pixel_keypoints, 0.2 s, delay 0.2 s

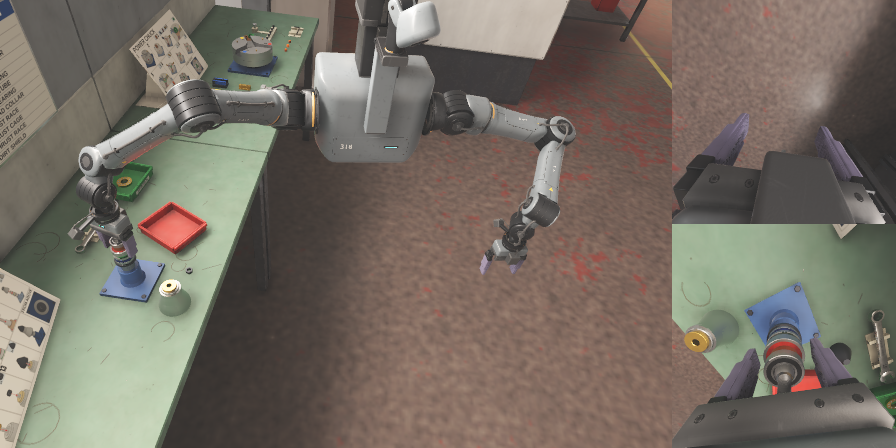R -599 63 1241, -7 69 72, -92 -32 21, 70. L 536 148 1474, -8 69 72, -99 1 -12, 94. Base. Camera 2043, 8 -69 -72

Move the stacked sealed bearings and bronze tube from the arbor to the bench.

R272487500292537503277527496 L673530500 B500500500
